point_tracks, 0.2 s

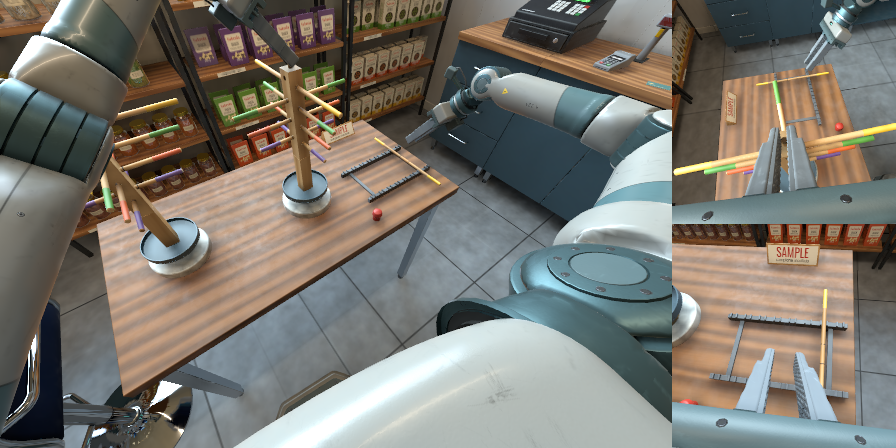R 256 -283 834, -45 20 87, 79 -36 49, 26. L -102 -362 552, 52 19 83, 57 65 -51, 9. Base. Camera 1422, 0 -62 -79
0: (442.8, 116.1, 0.729)
1: (408.4, 138.3, 0.823)
2: (417.4, 135.5, 0.845)
10: (242.4, 6.9, 0.452)
11: (291.3, 58.4, 0.544)
12: (285.0, 54.2, 0.559)
base: (0.000, 0.000, 0.000)

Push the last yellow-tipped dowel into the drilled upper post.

0: (448.3, 127.4, 0.773)
1: (416.9, 146.9, 0.874)
2: (425.8, 142.9, 0.892)
10: (242.4, 7.2, 0.452)
11: (290.3, 57.9, 0.547)
12: (285.9, 55.0, 0.557)
